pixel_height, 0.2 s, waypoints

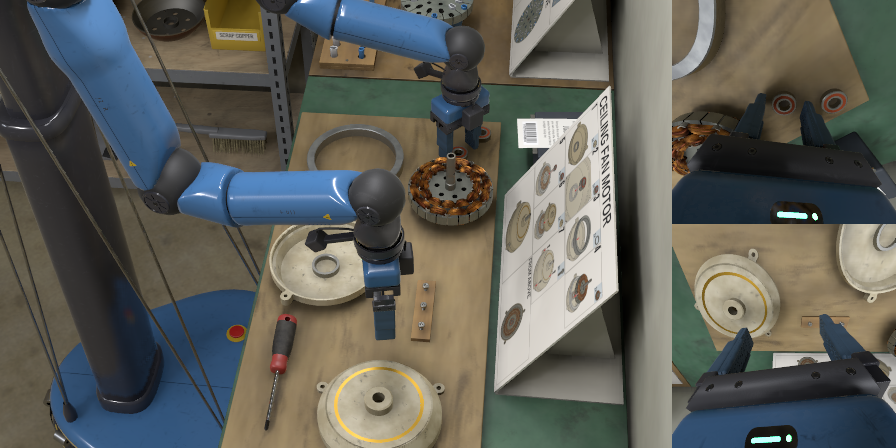R -5 1278 1027, 0 100 0, -5 0 100, 94. L 142 1400 1481, 0 100 0, 83 1 55, 49. Base. Camera 1436, -4 73 68, 100 6 0

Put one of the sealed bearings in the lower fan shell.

L457148031500500500500 B500500500
